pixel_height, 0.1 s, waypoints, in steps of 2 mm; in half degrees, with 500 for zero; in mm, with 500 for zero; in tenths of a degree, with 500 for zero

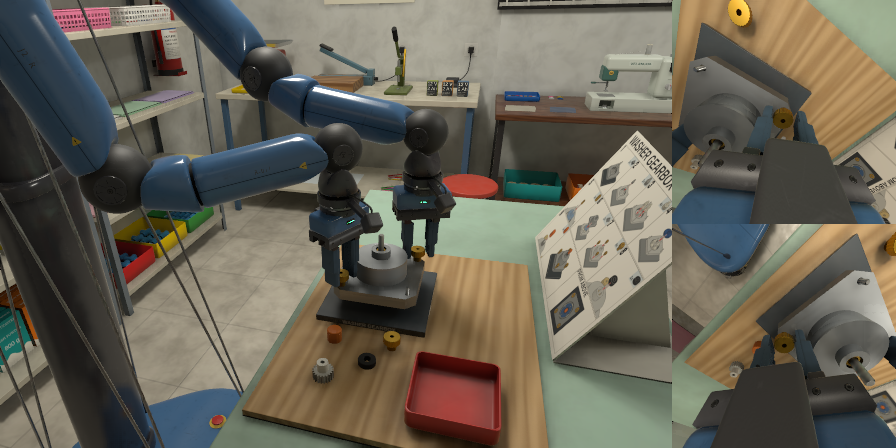R -3 435 688, 0 100 0, 72 0 69, 32. L 142 434 764, 0 100 0, 100 0 8, 32. Base. Camera 1367, -1 44 90, 100 3 0

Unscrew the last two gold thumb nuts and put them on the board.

R340272466500556500499 L417248466500556500500 B500501500
